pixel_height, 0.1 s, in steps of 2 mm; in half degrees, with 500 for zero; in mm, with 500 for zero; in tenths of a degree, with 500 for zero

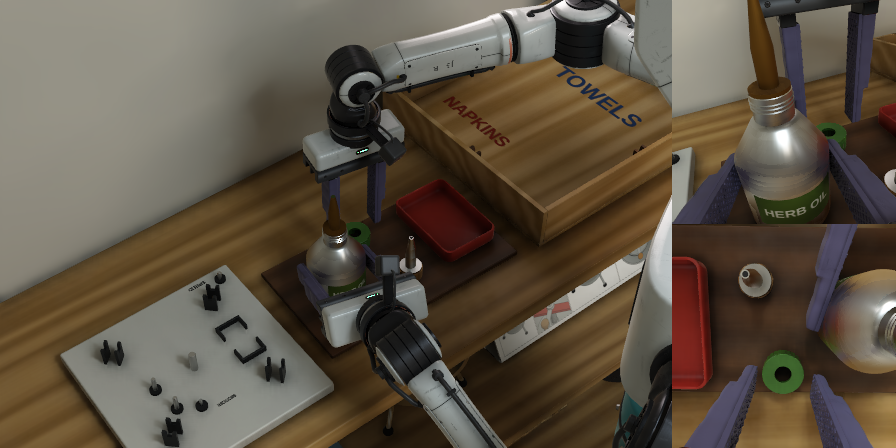R -9 1137 1099, -2 100 1, -90 -1 -45, 53. L -35 1136 1011, -34 37 86, 93 0 37, 79. Base. Camera 2013, -2 72 69, 100 3 0

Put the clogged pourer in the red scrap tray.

R351194462505462514500 L334264439500500500490 B500500500
